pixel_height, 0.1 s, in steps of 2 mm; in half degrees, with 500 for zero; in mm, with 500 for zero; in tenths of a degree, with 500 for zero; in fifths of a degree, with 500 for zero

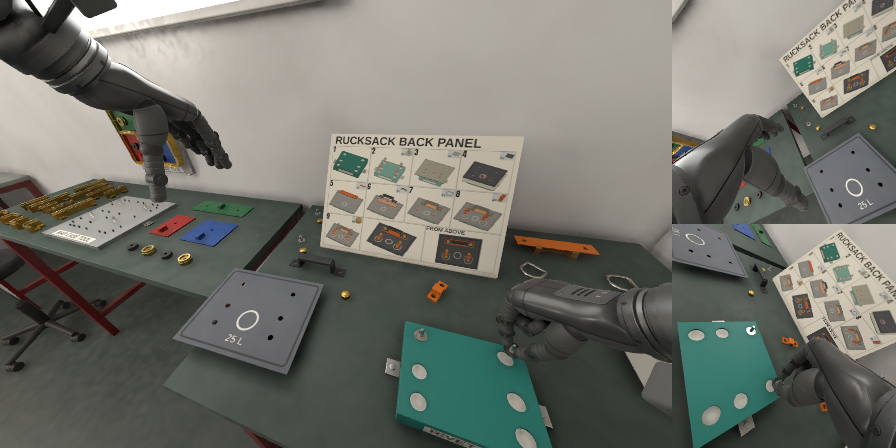R 230 329 160, -2 100 1, -38 -2 93, 0, tips 15 38 125, 16 57 126, 7 44 70, -10 40 63, -21 39 57. L -213 113 309, 0 100 0, -31 0 -95, 96, tips 15 12 123, 21 -106 124, 4 -106 125, -13 -107 122, -28 -104 102. Base. Head 18 23. Camera 1251, -4 57 82, 100 6 0

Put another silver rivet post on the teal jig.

R513349455501500502501t500504499i500496499m500500500r500500500l500500500 L194174569 B500500500
